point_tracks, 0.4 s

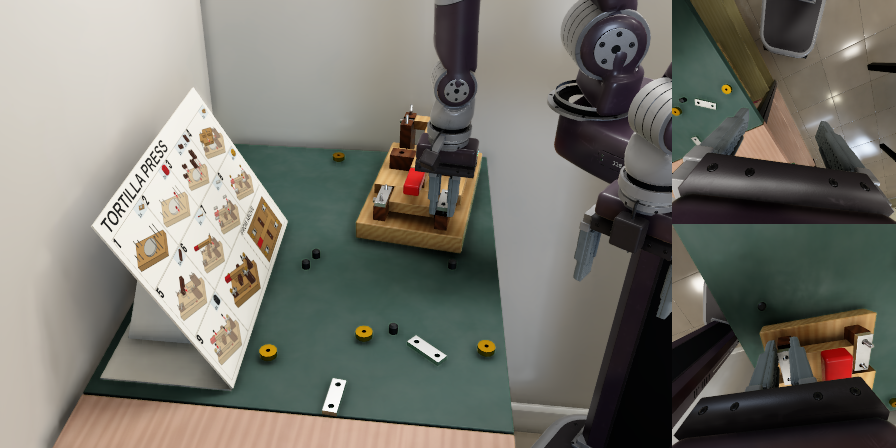R 181 -31 1217, 1 83 56, -96 -14 23, 19. L 346 74 864, 1 83 56, 73 38 -57, 94. Base. Camera 1602, -1 -83 -56
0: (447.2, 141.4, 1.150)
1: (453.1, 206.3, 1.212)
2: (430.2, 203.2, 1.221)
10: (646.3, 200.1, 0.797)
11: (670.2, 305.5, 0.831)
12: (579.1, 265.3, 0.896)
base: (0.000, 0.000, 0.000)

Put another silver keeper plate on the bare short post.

0: (447.0, 146.9, 1.155)
1: (447.1, 210.5, 1.220)
2: (435.4, 208.8, 1.224)
10: (646.4, 200.1, 0.797)
11: (670.2, 305.6, 0.831)
12: (579.1, 265.2, 0.896)
base: (0.000, 0.000, 0.001)
